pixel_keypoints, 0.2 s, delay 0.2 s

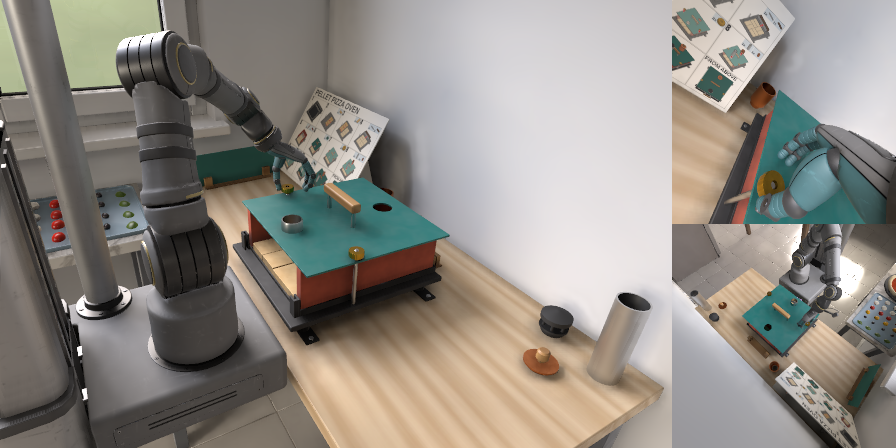R -101 -89 1064, -4 88 48, 99 -5 16, 48, tips 12 8 104, 18 68 106, 3 69 106. Base. Camera 601, 4 -88 -48

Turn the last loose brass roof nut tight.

R465365511452439511476437509t501503500i500500500m500500500 B500500500
